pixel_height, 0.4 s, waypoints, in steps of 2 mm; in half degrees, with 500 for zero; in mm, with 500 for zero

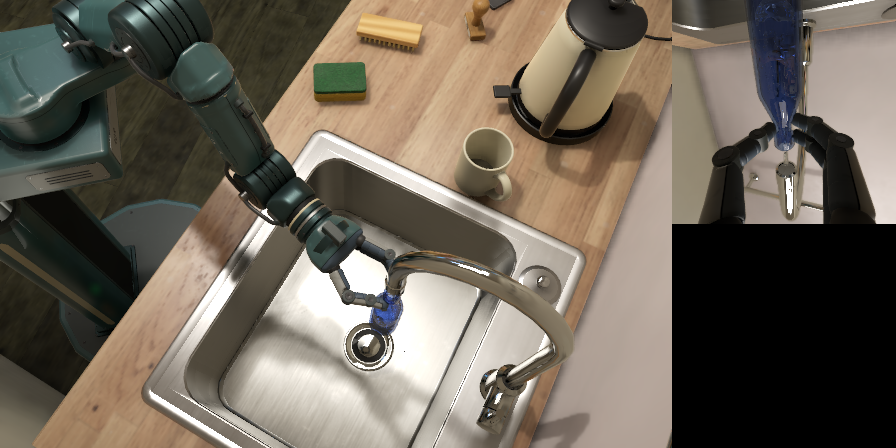R 65 725 224, 72 14 -68, 69 0 73, 13, tips 0 -14 122, 10 14 123, -10 13 123. Camera 1790, 0 91 41, 100 0 0

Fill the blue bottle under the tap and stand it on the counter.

R387293533500500500487t500514494i500487495m500488495
